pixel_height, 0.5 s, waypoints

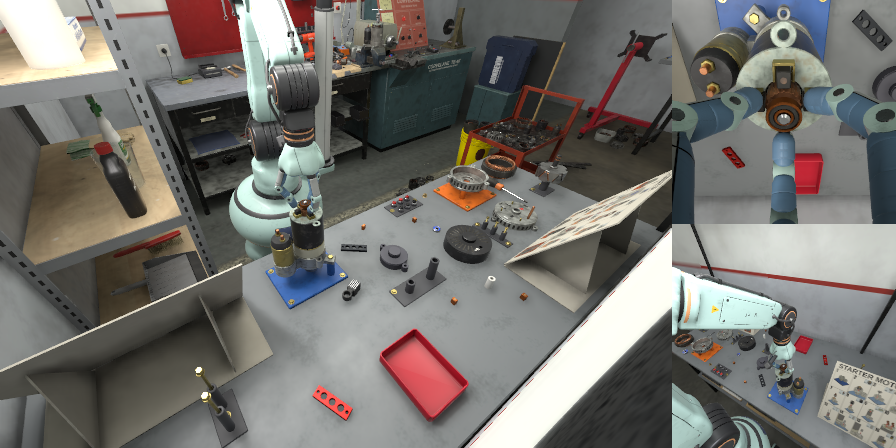R -75 408 562, 0 100 0, 100 0 7, 34, tips 0 -26 146, 21 12 147, -22 12 146. Base. Camera 658, -1 65 76, 100 1 0

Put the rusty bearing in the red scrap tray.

R304201250500500500485t500508500i494496500m506497500 B500500500
